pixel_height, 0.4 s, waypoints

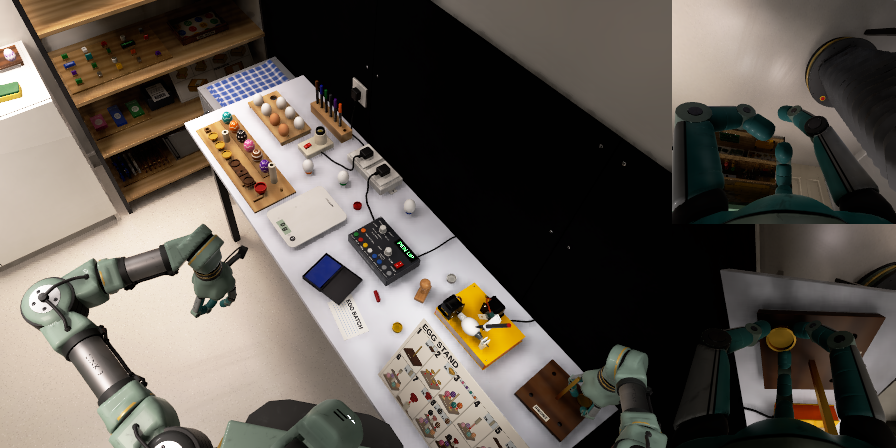R 630 1329 399, 0 100 -2, -99 0 -16, 33, tips 0 -26 146, 18 10 147, -23 14 147. L -272 1094 560, 0 100 0, 98 0 -19, 10, tips 0 0 147, 16 -10 109, -16 -10 108. Base. Camera 1362, 0 81 58, 100 0 0

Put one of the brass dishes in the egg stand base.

R584400032500500500513t500496500i508505500m495502500 L221301267500499500499t500500500i500500500m500500500 B500500500
